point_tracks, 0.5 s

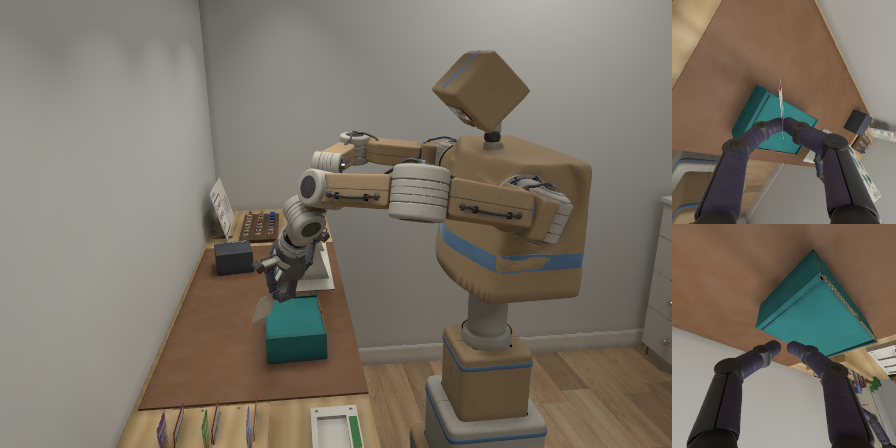R -115 127 1423, -34 93 -13, 74 18 -65, 6, tips 0 -12 146, 0 11 147. L -133 149 1174, -31 69 65, -63 -66 41, 0, tips 0 5 144, 0 -6 144. Base. Camera 693, -3 -95 -30
0: (307.5, 228.7, 1.439)
1: (288.1, 270.0, 1.431)
2: (294.8, 272.4, 1.415)
3: (0.000, -0.012, 0.146)
4: (0.000, 0.011, 0.147)
10: (287.9, 255.7, 1.096)
11: (271.3, 288.4, 1.178)
12: (276.7, 295.0, 1.170)
13: (0.000, 0.005, 0.144)
14: (0.000, -0.006, 0.144)
base: (0.000, 0.000, 0.000)

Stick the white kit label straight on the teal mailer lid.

0: (307.3, 229.5, 1.440)
1: (287.6, 270.5, 1.432)
2: (294.3, 272.9, 1.416)
3: (0.000, -0.011, 0.146)
4: (0.000, 0.011, 0.146)
10: (296.1, 261.8, 1.186)
11: (291.0, 281.7, 1.291)
12: (292.9, 289.2, 1.281)
13: (0.000, -0.018, 0.129)
14: (0.000, 0.025, 0.124)
